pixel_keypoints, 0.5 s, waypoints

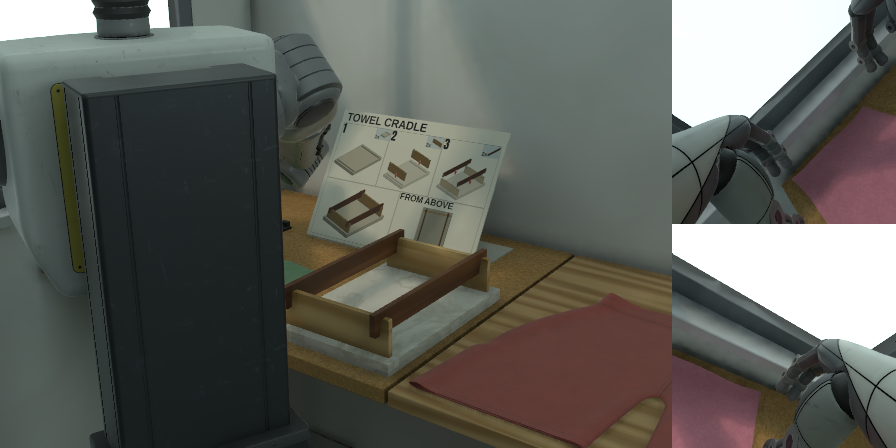R -367 -131 1896, 2 95 33, -62 -25 75, 51, tips 13 17 134, 26 84 135, 6 84 135, -11 44 71. L -492 -74 1738, 1 94 33, 62 25 -75, 51, tips 13 -17 134, 26 -85 135, 7 -85 135, -11 -43 71. Base. Camera 672, -2 -94 -33

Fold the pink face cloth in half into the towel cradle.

R340435528351515530338504527t500500500i500500500m500500500r500500500 L265470532278560530263543533t499500500i500500500r500500500 B500500500
